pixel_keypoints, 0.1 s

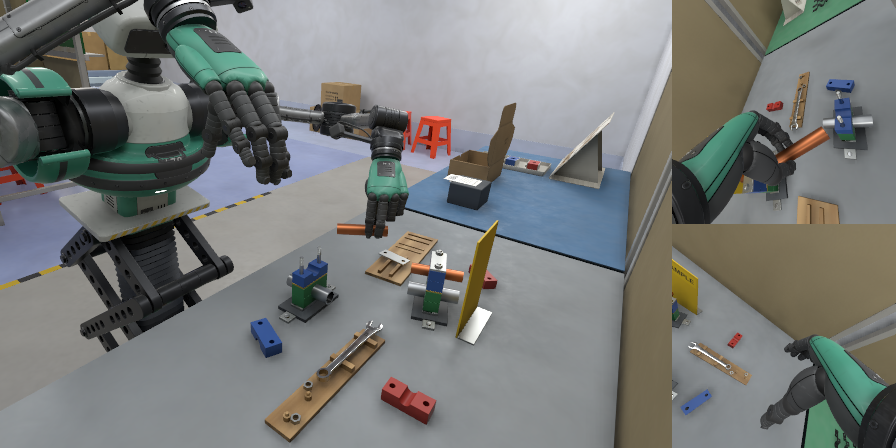R -106 -75 445, -6 91 42, 81 29 -50, 96, tips 15 -12 123, 21 106 124, 4 106 125, -13 107 122, -28 104 102. L 73 10 776, -7 91 41, 4 -41 91, 17, tips 15 -28 124, 24 -60 126, 6 -60 125, -10 -42 56, -22 -42 51. Base. Camera 483, 6 -91 -42

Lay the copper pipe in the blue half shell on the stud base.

R401227500t500500500 L523419462517506456514513473t502483494i499508497m500506497r500500500l501501501 B500500500
